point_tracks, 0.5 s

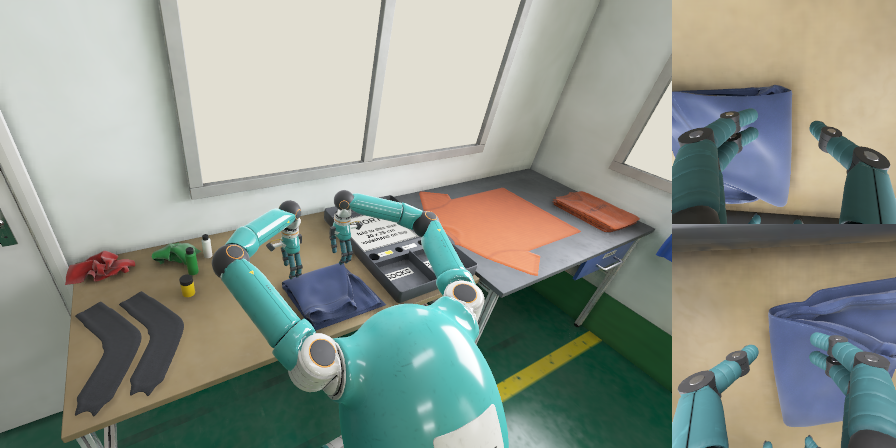R 12 118 1355, -7 85 52, 47 49 -73, 57, tips 0 -37 145, 12 37 146, -12 37 147. L -163 158 1272, -6 85 53, -47 -49 73, 57, tips 0 37 145, 12 -37 147, -12 -37 146. Base. Camera 1727, 8 -83 -55
0: (340.6, 227.3, 1.293)
1: (333.4, 248.5, 1.384)
2: (343.1, 259.7, 1.327)
3: (0.000, -0.037, 0.145)
4: (0.012, 0.037, 0.146)
5: (-0.012, 0.037, 0.147)
10: (289.0, 239.6, 1.209)
11: (285.2, 261.1, 1.300)
12: (293.4, 273.7, 1.244)
13: (0.000, 0.037, 0.145)
14: (0.012, -0.037, 0.147)
15: (-0.012, -0.037, 0.146)
base: (0.000, 0.000, 0.000)

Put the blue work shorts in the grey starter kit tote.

0: (339.2, 228.1, 1.299)
1: (332.5, 249.9, 1.388)
2: (342.2, 260.7, 1.330)
4: (0.012, 0.037, 0.147)
10: (289.2, 241.2, 1.214)
11: (285.7, 263.2, 1.304)
12: (294.0, 275.5, 1.246)
13: (0.000, 0.038, 0.145)
14: (0.012, -0.036, 0.147)
15: (-0.012, -0.036, 0.146)
